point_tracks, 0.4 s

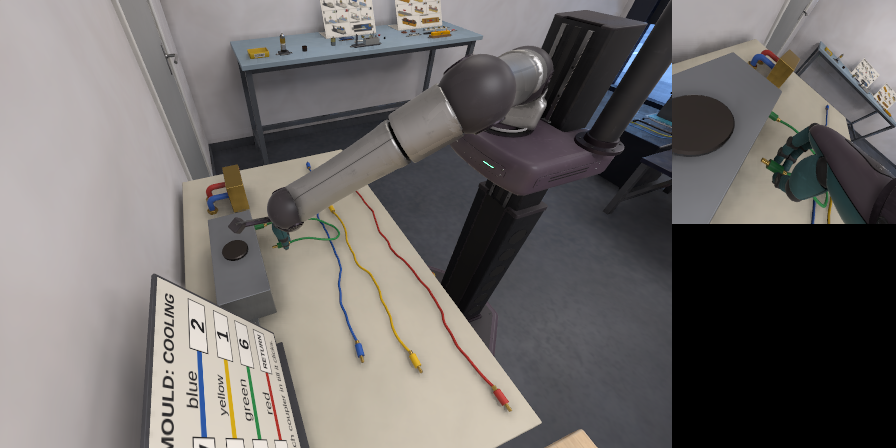R -132 45 795, 3 71 71, -30 -67 68, 8, tips 15 33 124, 24 57 126, 6 55 125, -10 43 56, -22 42 51. Base. Camera 648, -1 -71 -70
0: (276.1, 205.8, 0.710)
1: (284.8, 244.3, 0.785)
2: (282.7, 236.7, 0.804)
3: (0.015, 0.033, 0.124)
4: (0.024, 0.057, 0.126)
5: (0.006, 0.055, 0.125)
6: (-0.010, 0.043, 0.056)
7: (-0.022, 0.042, 0.051)
base: (0.000, 0.000, 0.000)

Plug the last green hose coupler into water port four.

0: (264.0, 209.0, 0.704)
1: (273.5, 246.5, 0.781)
2: (272.1, 240.9, 0.795)
3: (0.017, 0.056, 0.116)
4: (0.022, 0.046, 0.121)
5: (0.005, 0.045, 0.120)
7: (-0.021, 0.041, 0.051)
